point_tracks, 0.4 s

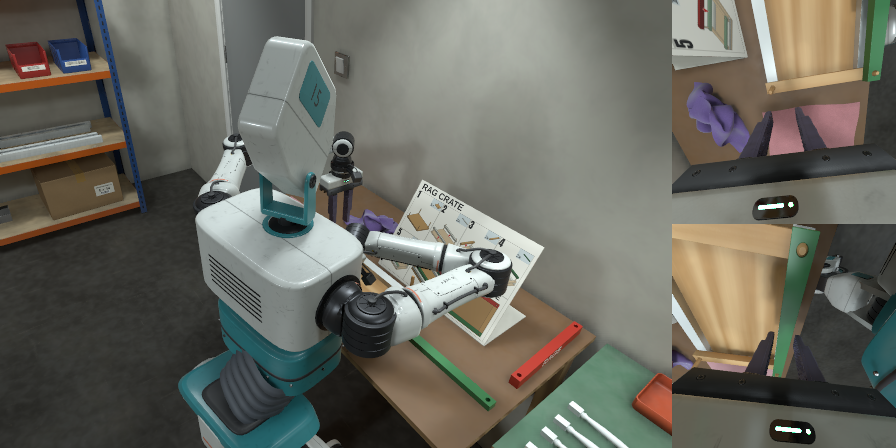R -34 176 1287, -30 55 78, -79 31 -52, 36. L 10 -12 1477, -4 83 55, -80 30 -52, 42. Base. Camera 941, 4 -83 -56
0: (336.1, 266.5, 1.193)
1: (331.0, 283.3, 1.302)
2: (314.4, 291.1, 1.272)
10: (340.2, 185.9, 1.411)
11: (330.4, 222.1, 1.461)
12: (346.1, 216.2, 1.493)
base: (0.000, 0.000, 0.000)

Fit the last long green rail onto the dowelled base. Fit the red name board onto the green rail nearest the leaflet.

0: (335.8, 265.5, 1.192)
1: (331.6, 282.1, 1.302)
2: (313.3, 290.7, 1.270)
